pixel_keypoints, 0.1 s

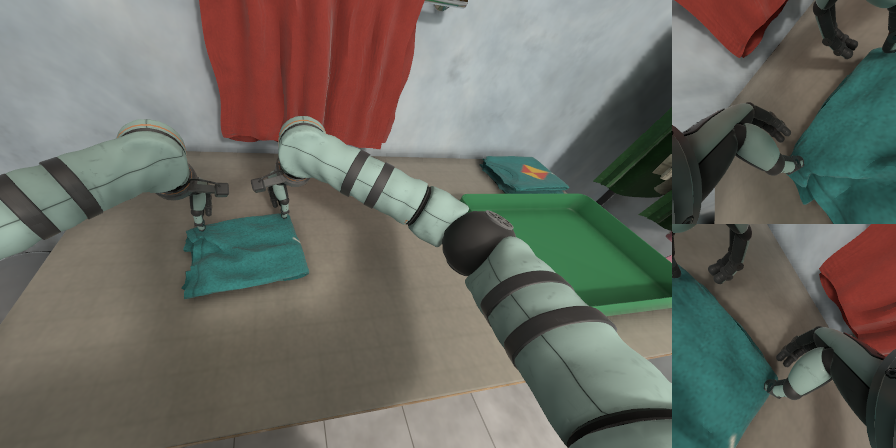R -120 -35 580, -8 77 63, -47 -58 66, 30, tips 13 17 104, 18 60 105, 3 61 105. L -262 -11 530, -11 78 62, 20 63 -75, 33, tips 13 -17 104, 18 -62 105, 3 -62 105. Base. Head -21 24. Camera 1160, 13 -70 -70

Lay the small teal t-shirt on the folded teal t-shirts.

R441402507448489503439467510t500498500i500503501m500502500 L355410508365507503371479511t500500500i500499500m500500499 B500500500
